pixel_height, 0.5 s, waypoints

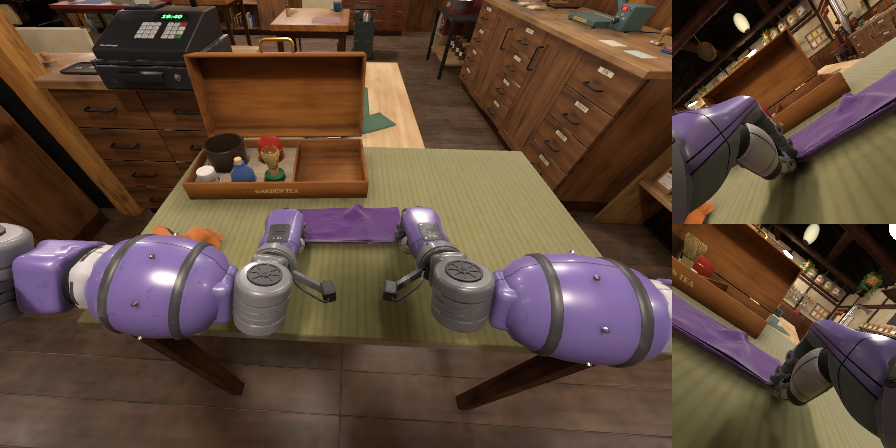R 137 412 341, -1 86 51, -1 -51 86, 0, tips 13 33 125, 24 45 124, 5 48 126, -10 43 55. L -79 412 337, -1 86 51, 2 51 -86, 0, tips 15 -36 125, 24 -48 125, 5 -49 125, -10 -43 56. Base. Head 3 48. Camera 436, 0 74 67, 100 0 0

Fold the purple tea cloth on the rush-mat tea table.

R402236022502500500500t503513496i499500500m500497497r500499502 L297238022502500500500t501489496i498503498m501501498r500501502
